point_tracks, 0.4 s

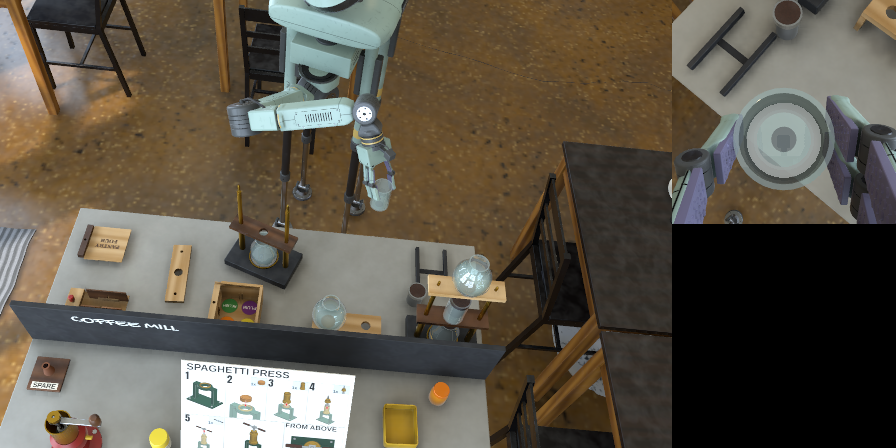R 134 -102 1845, 22 85 49, -81 43 -39, 54. Base. Camera 1730, 8 -58 -81
0: (373.8, 150.0, 1.787)
1: (391.5, 182.2, 1.860)
2: (371.3, 192.8, 1.831)
base: (0.000, 0.000, 0.000)

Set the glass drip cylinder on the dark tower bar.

0: (370.5, 149.9, 1.786)
1: (386.8, 183.3, 1.856)
2: (369.1, 192.0, 1.832)
